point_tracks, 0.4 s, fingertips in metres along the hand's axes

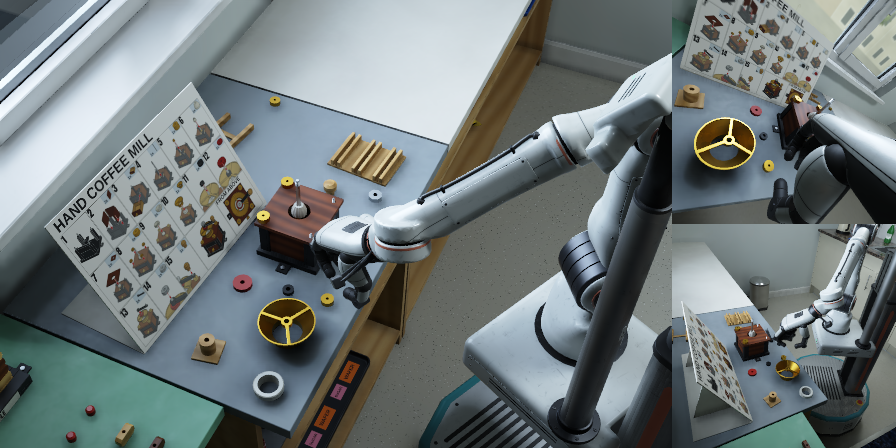R 9 114 1681, 0 67 74, -57 -61 55, 20, tips 24 38 155, 24 96 156, 9 62 105, -14 57 94, -31 55 85. Base. Camera 1389, -1 -67 -74
0: (340.1, 242.9, 1.592)
1: (346.0, 293.0, 1.671)
2: (333.5, 278.9, 1.692)
3 thumb: (0.024, 0.038, 0.155)
4 index: (0.024, 0.096, 0.156)
5 middle: (0.009, 0.062, 0.105)
6 ring: (-0.014, 0.057, 0.094)
7 little: (-0.031, 0.055, 0.085)
base: (0.000, 0.000, 0.000)

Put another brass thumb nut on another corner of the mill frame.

0: (336.6, 244.4, 1.601)
1: (342.7, 294.1, 1.680)
2: (330.3, 280.1, 1.701)
6 ring: (-0.014, 0.057, 0.093)
7 little: (-0.030, 0.055, 0.085)
